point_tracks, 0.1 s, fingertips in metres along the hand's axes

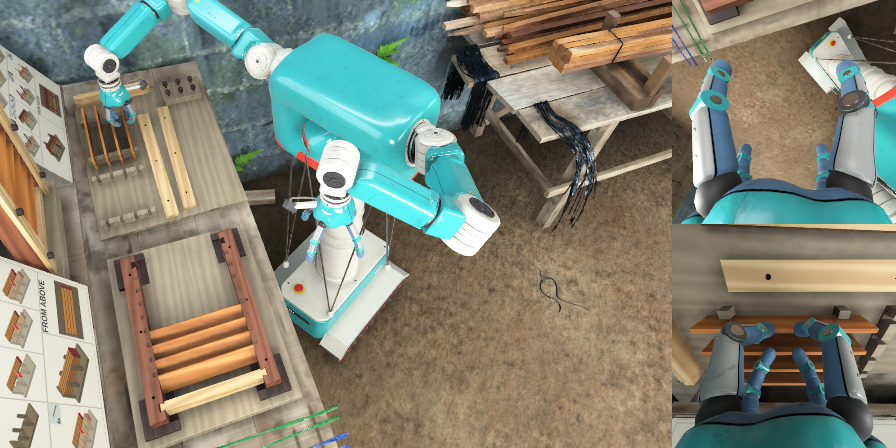R -657 -325 1627, -6 58 81, -38 74 -56, 32, tips 0 -23 123, 23 0 124, 0 23 123, -23 0 123. L -8 21 1108, -6 58 81, -79 -52 32, 126, tips 0 73 123, 73 0 123, 0 -73 123, -73 0 123. Base. Camera 1253, 6 -58 -81
0: (110.5, 86.3, 1.530)
1: (126.7, 112.0, 1.642)
2: (116.4, 122.7, 1.612)
3 thumb: (0.000, -0.023, 0.123)
4 index: (0.023, 0.000, 0.124)
5 middle: (0.000, 0.023, 0.123)
6 ring: (-0.023, 0.000, 0.123)
10: (334.4, 197.6, 1.011)
11: (304.2, 215.2, 1.131)
12: (359.2, 252.0, 1.085)
13 thumb: (0.000, 0.073, 0.123)
14 index: (0.073, 0.000, 0.123)
15 middle: (0.000, -0.073, 0.123)
16 ring: (-0.073, 0.000, 0.123)
base: (0.000, 0.000, 0.000)

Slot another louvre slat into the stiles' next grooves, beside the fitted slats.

0: (112.5, 91.8, 1.547)
1: (128.6, 116.7, 1.659)
2: (118.4, 127.4, 1.629)
10: (334.2, 197.7, 1.011)
11: (304.1, 215.3, 1.131)
12: (359.1, 252.1, 1.085)
